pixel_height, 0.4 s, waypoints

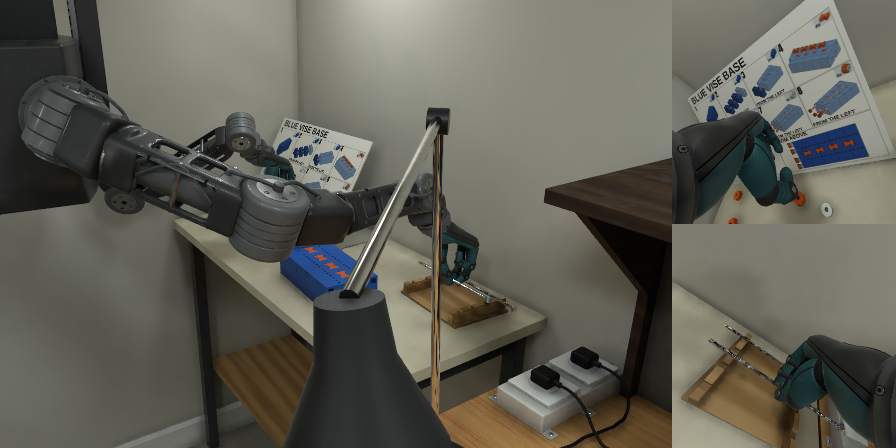R 237 529 1122, 3 100 -5, 89 0 45, 1, tips 15 39 124, 23 55 125, 7 55 125, -10 41 57. L -144 475 1509, 5 100 7, -55 9 -83, 14, tips 18 -27 106, 17 -68 107, 6 -43 75, -10 -40 66. Base. Camera 595, 0 34 94, 100 0 0

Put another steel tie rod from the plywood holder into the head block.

R418285087485511492499t501511496i499495498m499496498r500501499 L279195119500500500501t500500500i500500500m500500500r500500499 B500500500
